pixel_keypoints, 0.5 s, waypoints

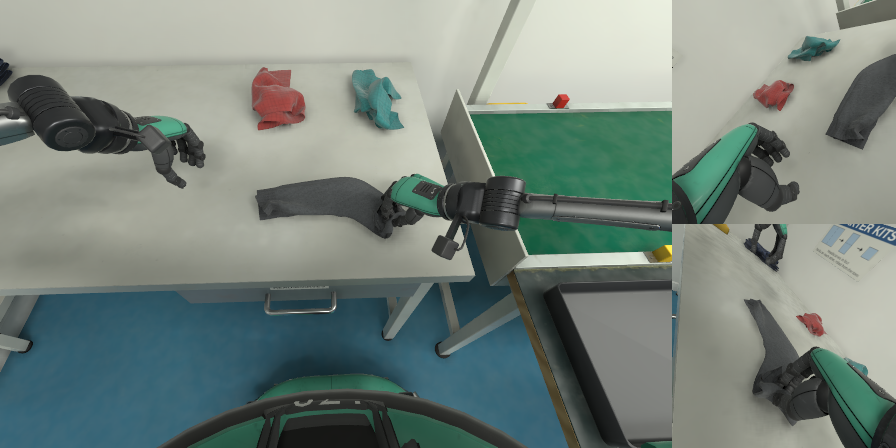R 113 -11 611, -17 40 90, -73 -67 16, 0, tips 16 38 125, 23 54 126, 4 53 125, -13 48 122, -28 49 109. L -268 -96 550, -1 54 84, -29 80 -52, 36, tips 15 -21 124, 21 -72 125, 4 -73 125, -12 -73 122, -28 -75 109. Base. Head -3 52. Camera 1308, 1 -54 -84

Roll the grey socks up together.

R570427493556487487551480489t503535482i497480491m501490495r500499500l500501500 L320337501343439498362402503t500501500i500500500m500501500r500500500l500500500 B500500500 E500500
